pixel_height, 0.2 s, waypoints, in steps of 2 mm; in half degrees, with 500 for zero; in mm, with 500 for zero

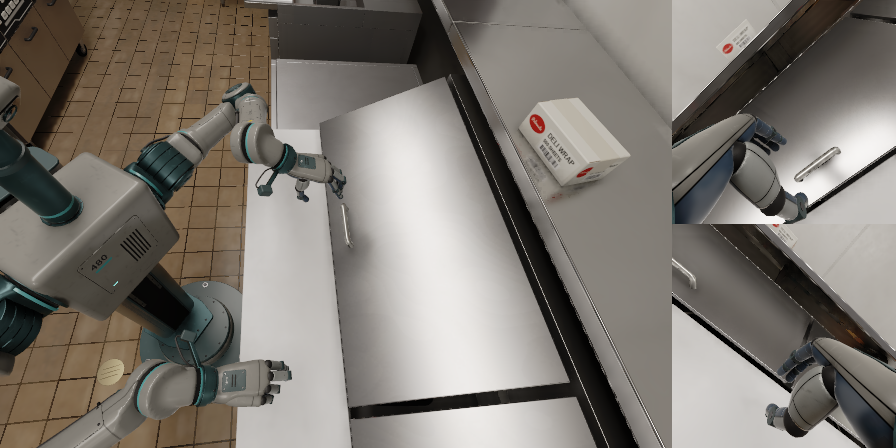R -51 748 70, 40 91 5, 91 -40 10, 40, tips 15 20 122, 23 75 123, 6 75 123, -9 32 78, -18 32 70. L 38 652 462, 24 97 3, -97 24 -9, 70, tips 15 -5 122, 21 -90 123, 4 -90 123, -13 -90 119, -28 -90 104. Camera 1763, 9 86 50, 99 -11 0

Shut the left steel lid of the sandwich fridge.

done
